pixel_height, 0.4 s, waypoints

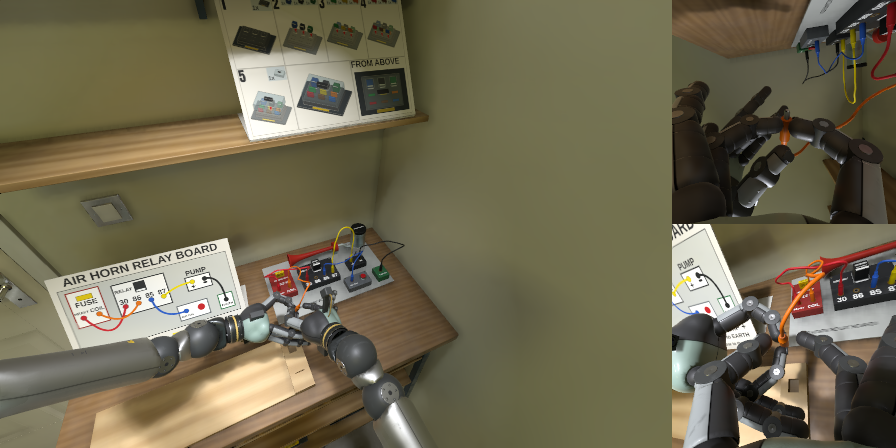R -92 620 399, -56 43 71, 83 31 47, 24, tips 0 -21 145, 23 101 131, 0 20 147, -23 102 129. L -102 643 406, 83 29 47, -42 -24 88, 4, tips 0 13 128, 23 -78 145, 0 -8 130, -23 -78 145. Base. Camera 791, 0 64 77, 100 0 0

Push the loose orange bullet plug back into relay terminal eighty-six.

R299307172500500499492t500505500i500502498m500495500r500501499 L296310148500500500496t500496498i500500500m500505497r500499500 B500500500
